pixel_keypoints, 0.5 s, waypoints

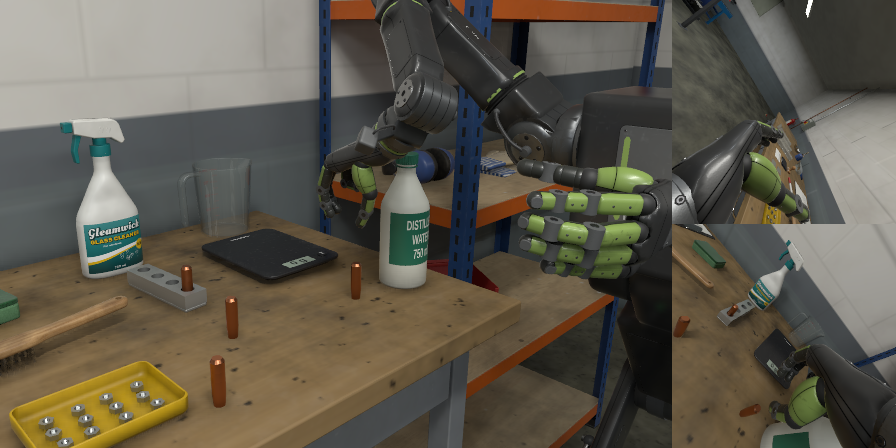R 17 -16 937, -4 86 51, -78 -34 52, 36, tips 15 21 124, 24 72 125, 6 73 125, -10 40 66, -21 39 60. L 165 -31 515, -97 -21 15, 22 -34 91, 96, tips 15 12 123, 21 -106 124, 4 -106 125, -13 -107 122, -28 -104 102. Camera 414, 0 -95 -30

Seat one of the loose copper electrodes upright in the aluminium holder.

R518423517534533524506518520t500499500i500500500m500499500r501500500l500500500 L847489499693416499703476499
